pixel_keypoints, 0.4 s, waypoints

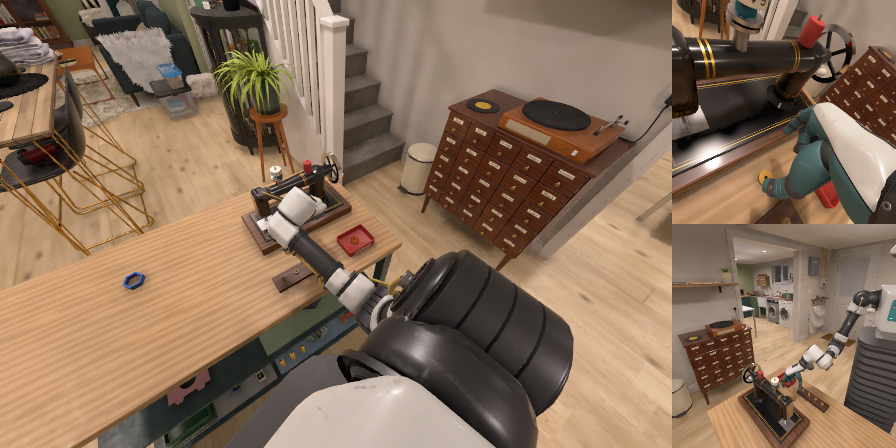R -100 -10 829, -16 59 79, 33 -72 61, 45, tips 15 5 125, 15 88 125, 6 43 74, -10 40 66, -22 39 60. Base. Head -49 49. Camera 731, 0 -66 -76

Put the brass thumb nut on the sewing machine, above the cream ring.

R471486571469535555477510561t500500500i500500500m500500499l501500499 B500500500
